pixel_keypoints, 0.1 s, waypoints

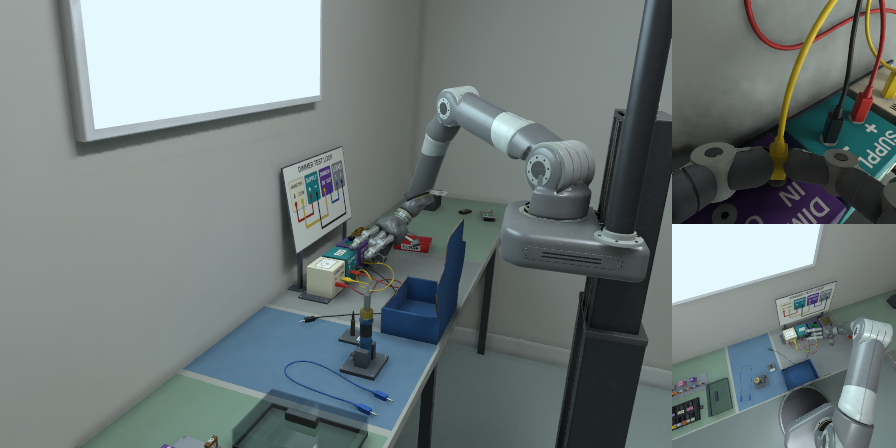R 105 122 1803, -61 77 -19, -28 -44 -86, 5, tips 0 -19 156, 30 95 176, 0 9 161, -30 95 176. Base. Camera 1506, 2 -95 -30

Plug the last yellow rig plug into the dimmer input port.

R550511503529555501527552505t500521486i500499500m500465472r500499500 B500500501
